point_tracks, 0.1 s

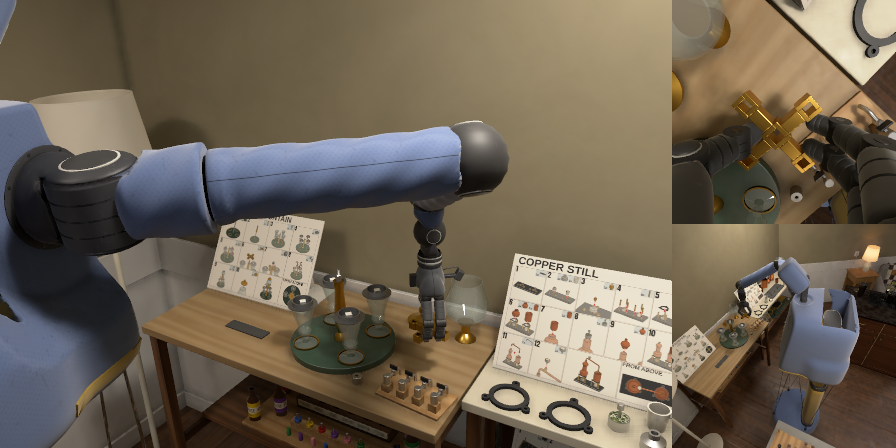R 239 263 1453, 6 93 36, 4 35 -93, 44, tips 0 -34 176, 15 33 178, -15 32 178. Base. Camera 891, -6 -93 -35
0: (428.7, 284.1, 1.410)
1: (426.4, 319.8, 1.483)
2: (431.2, 333.0, 1.423)
3: (0.000, -0.034, 0.176)
4: (0.015, 0.033, 0.178)
5: (-0.015, 0.032, 0.178)
base: (0.000, 0.000, 0.000)

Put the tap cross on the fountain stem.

0: (409.7, 264.7, 1.420)
1: (409.7, 302.7, 1.485)
2: (410.8, 312.1, 1.439)
3: (0.000, -0.019, 0.173)
4: (0.015, 0.021, 0.175)
5: (-0.015, 0.022, 0.175)
